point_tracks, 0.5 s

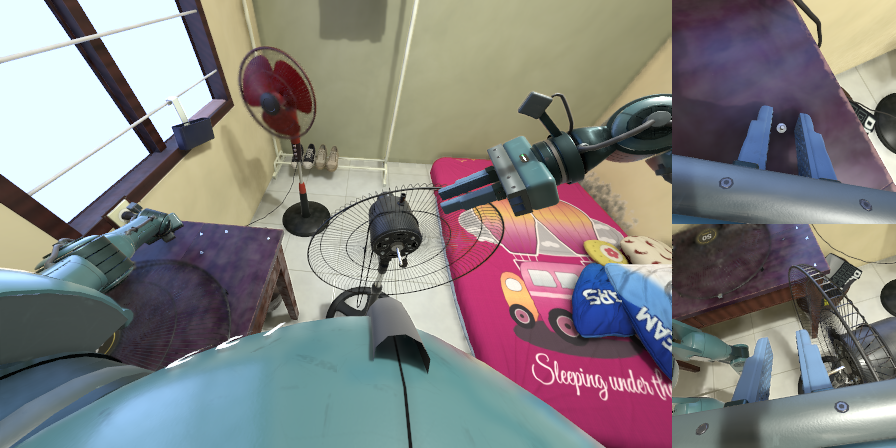R 188 -41 379, -75 31 58, 20 -73 65, 24. L -602 32 808, -47 19 86, 68 -54 49, 23. Base. Head 11 49. Camera 1396, 0 -66 -75
0: (539.2, 165.6, 0.310)
1: (449.5, 207.5, 0.365)
2: (446.1, 190.0, 0.394)
10: (158.9, 226.2, 0.704)
11: (172.0, 228.8, 0.819)
12: (159.4, 235.6, 0.798)
base: (0.000, 0.000, 0.000)
head: (0.200, 0.850)

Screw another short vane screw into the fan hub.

0: (539.2, 165.4, 0.310)
1: (449.5, 207.5, 0.365)
2: (446.1, 190.0, 0.394)
10: (158.5, 225.7, 0.703)
11: (168.3, 230.1, 0.812)
12: (162.4, 233.3, 0.802)
head: (0.201, 0.847)
